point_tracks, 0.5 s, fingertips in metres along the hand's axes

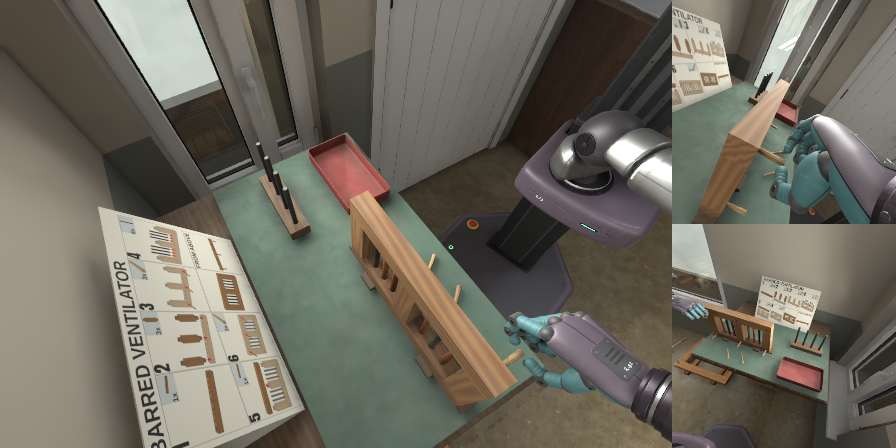R 257 180 469, -28 33 90, -47 -86 17, 10, tips 18 30 106, 18 65 108, 6 43 74, -10 40 66, -21 39 59. Base. Camera 707, -6 -52 -85
0: (602.0, 351.9, 0.361)
1: (522.5, 359.6, 0.467)
2: (510.7, 340.2, 0.472)
3 thumb: (0.018, 0.030, 0.106)
4 index: (0.018, 0.065, 0.108)
5 middle: (0.006, 0.043, 0.074)
6 ring: (-0.010, 0.040, 0.066)
7 little: (-0.021, 0.039, 0.059)
base: (0.000, 0.000, 0.000)

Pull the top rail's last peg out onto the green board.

0: (593.1, 357.9, 0.359)
1: (516.5, 362.5, 0.466)
2: (505.2, 343.9, 0.471)
3 thumb: (0.018, 0.032, 0.106)
4 index: (0.018, 0.062, 0.108)
5 middle: (0.006, 0.044, 0.074)
6 ring: (-0.010, 0.041, 0.066)
7 little: (-0.021, 0.039, 0.060)
